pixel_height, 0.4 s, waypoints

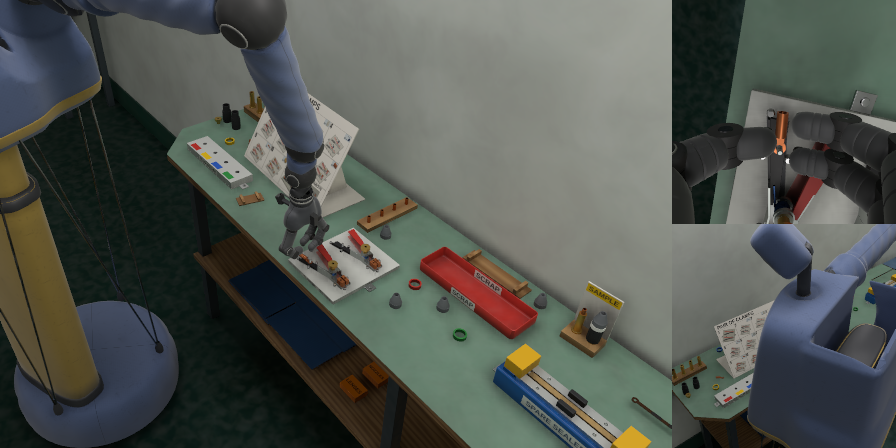R -60 1117 1277, 2 100 8, 67 -7 74, 10, tips 0 -17 159, 15 15 160, -15 15 160. Base. Camera 1163, 2 63 78, 100 -2 0

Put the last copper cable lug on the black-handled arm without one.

R302245058490500502500t500500500i500500500m500499500 B500500500
